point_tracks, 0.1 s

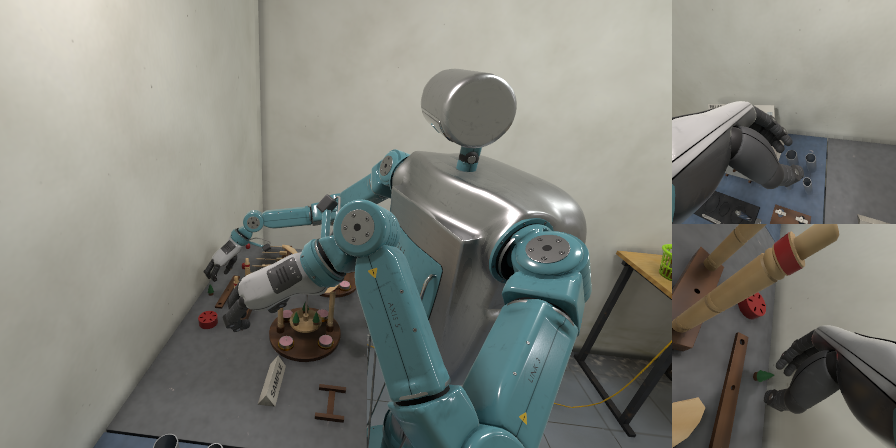R -394 171 1182, -36 72 60, -60 31 -74, 33, tips 15 22 125, 21 70 125, 4 71 125. L -117 131 522, -31 60 74, 85 -18 50, 31, tips 15 -23 125, 22 -69 125, 4 -70 125. Base. Camera 784, 7 -89 -44
0: (225.4, 249.5, 1.111)
1: (225.8, 270.0, 1.202)
2: (212.5, 276.5, 1.163)
3: (0.015, 0.022, 0.125)
4: (0.021, 0.070, 0.125)
5: (0.004, 0.071, 0.125)
10: (271.4, 270.6, 0.434)
11: (273.3, 305.1, 0.535)
12: (240.5, 315.6, 0.509)
13: (0.015, -0.023, 0.125)
14: (0.022, -0.069, 0.125)
15: (0.004, -0.070, 0.125)
base: (0.000, 0.000, 0.000)

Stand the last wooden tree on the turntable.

0: (218.0, 256.1, 1.106)
1: (216.7, 274.5, 1.199)
2: (203.5, 281.4, 1.159)
3: (0.015, 0.022, 0.124)
10: (271.3, 270.5, 0.433)
11: (273.4, 305.0, 0.535)
12: (240.3, 315.6, 0.509)
14: (0.022, -0.070, 0.125)
